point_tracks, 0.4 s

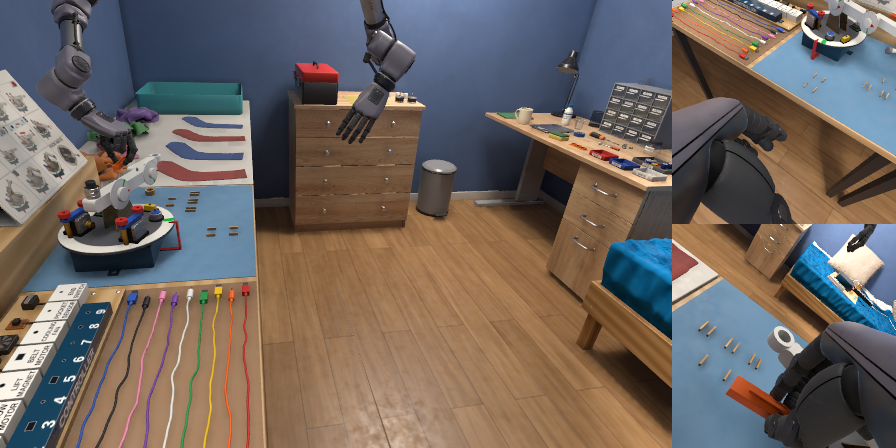R -591 -178 1141, -2 90 44, 99 -5 15, 11, tips 15 33 124, 21 58 126, 5 58 125, -12 43 56, -28 40 51. L 42 -295 1217, -40 48 78, 41 -67 62, 96, tips 15 12 123, 26 -105 124, 5 -106 125, -16 -106 122, -40 -102 103. Base. Camera 568, 5 -89 -46
0: (111.1, 114.4, 1.088)
1: (114.7, 158.6, 1.139)
2: (126.5, 158.3, 1.143)
3: (0.015, 0.033, 0.124)
4: (0.021, 0.058, 0.126)
5: (0.005, 0.058, 0.125)
6: (-0.012, 0.043, 0.056)
7: (-0.028, 0.040, 0.051)
10: (368.1, 93.0, 1.124)
11: (356.8, 112.8, 1.253)
12: (341.3, 133.1, 1.181)
13: (0.015, 0.012, 0.123)
14: (0.026, -0.105, 0.124)
15: (0.005, -0.106, 0.125)
16: (-0.016, -0.106, 0.122)
17: (-0.040, -0.102, 0.103)
base: (0.000, 0.000, 0.000)

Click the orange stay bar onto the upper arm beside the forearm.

0: (108.0, 106.8, 0.994)
1: (115.0, 154.9, 1.049)
2: (122.6, 155.2, 1.048)
3: (0.017, 0.053, 0.117)
4: (0.020, 0.046, 0.122)
5: (0.005, 0.049, 0.121)
10: (368.2, 93.0, 1.124)
11: (356.9, 112.7, 1.253)
12: (341.5, 133.1, 1.181)
